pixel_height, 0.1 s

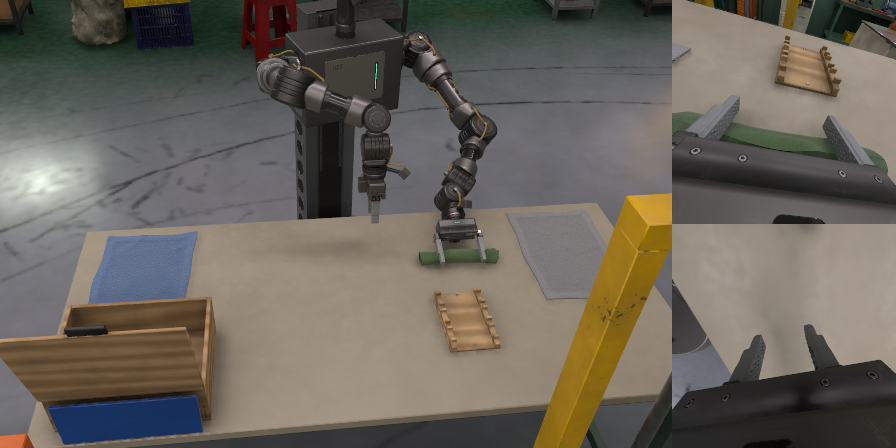R 124 1142 1458, 2 98 -17, 11 -17 -98, 51. L 379 1225 1364, 10 34 -93, -99 0 -11, 109. Base. Camera 1259, 1 63 78, 100 -1 0

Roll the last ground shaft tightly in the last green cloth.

R372213117 L463261030501500500500 B500500500
